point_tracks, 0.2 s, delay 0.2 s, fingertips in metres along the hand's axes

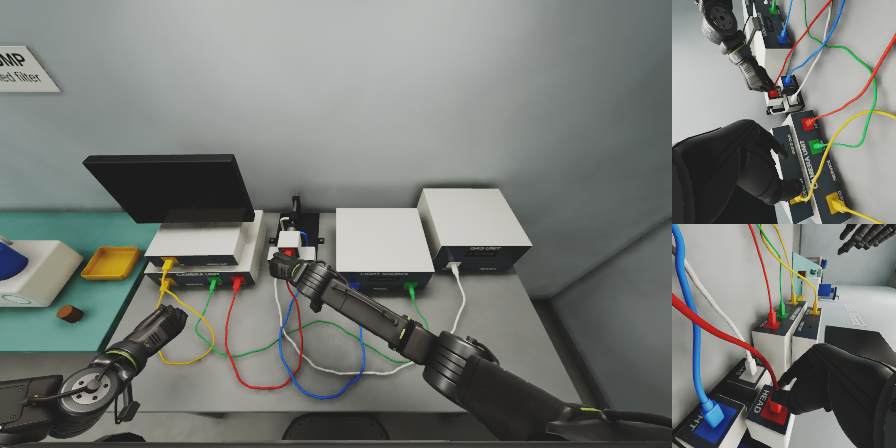R -136 107 720, 0 -17 99, -100 0 0, 0, tips 14 34 104, 14 49 106, 6 38 53, -9 36 47, -18 35 43. L -367 209 564, -49 -3 87, -77 49 -42, 18, tips 13 -18 104, 13 -61 105, 6 -37 62, -8 -34 56, -18 -32 50. Base. Head 0 50. Camera 1589, 0 -64 -76
0: (276.6, 277.8, 0.601)
1: (289.8, 261.5, 0.720)
2: (282.6, 261.5, 0.720)
3 thumb: (0.014, 0.034, 0.104)
4 index: (0.014, 0.049, 0.106)
5 middle: (0.006, 0.038, 0.053)
6 ring: (-0.009, 0.036, 0.047)
7 little: (-0.018, 0.035, 0.043)
10: (161.9, 342.8, 0.459)
11: (157.7, 324.6, 0.556)
12: (175.8, 313.4, 0.572)
13 thumb: (0.013, -0.018, 0.104)
14 index: (0.013, -0.061, 0.105)
15 middle: (0.006, -0.037, 0.062)
16 ring: (-0.008, -0.034, 0.056)
17 little: (-0.018, -0.032, 0.050)
base: (0.000, 0.000, 0.000)
head: (-0.001, 0.869)

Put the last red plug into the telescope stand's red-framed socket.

0: (276.9, 278.0, 0.600)
1: (292.1, 261.5, 0.718)
2: (281.1, 261.4, 0.719)
3 thumb: (0.012, 0.018, 0.104)
4 index: (0.013, 0.060, 0.105)
5 middle: (0.005, 0.037, 0.059)
6 ring: (-0.009, 0.034, 0.055)
7 little: (-0.017, 0.034, 0.048)
10: (161.8, 343.3, 0.459)
11: (157.7, 324.9, 0.555)
12: (175.6, 313.7, 0.571)
16 ring: (-0.008, -0.034, 0.055)
17 little: (-0.018, -0.033, 0.049)
